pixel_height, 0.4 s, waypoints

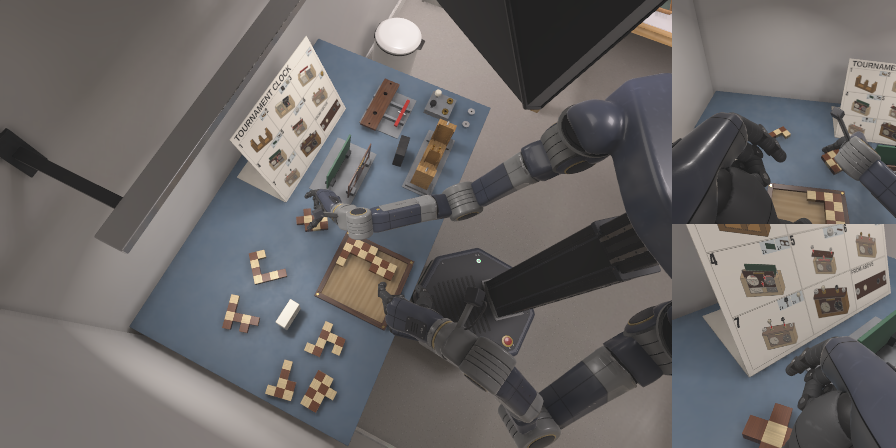R -54 1126 455, -55 83 -6, -11 0 99, 61, tips 15 -5 124, 15 98 126, 6 43 74, -10 40 66, -22 39 59. L 155 816 159, 5 77 64, 100 0 -7, 39, tips 15 -10 124, 16 -83 125, 6 -44 74, -10 -40 66, -22 -40 59. Base. Camera 1208, 2 94 34, 100 -2 0

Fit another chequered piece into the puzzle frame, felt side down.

R309215044500500500499t500500501i500500500m500500500r500500500l500500500 L400287392500500500501t500500500i500500500m500500500r500500500l501500500 B500500500
